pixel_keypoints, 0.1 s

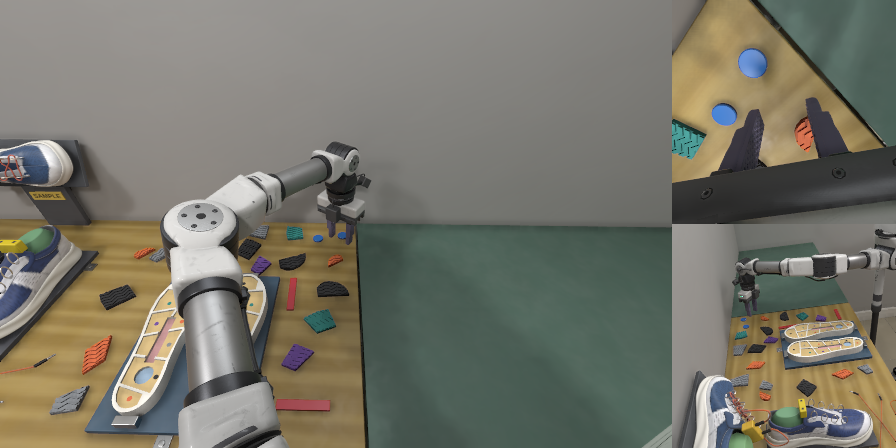R 12 31 802, 0 78 63, 84 34 -43, 43. Base. Camera 1368, 0 -78 -62

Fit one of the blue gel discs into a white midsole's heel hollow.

R492452512485502511500514511 B500500500
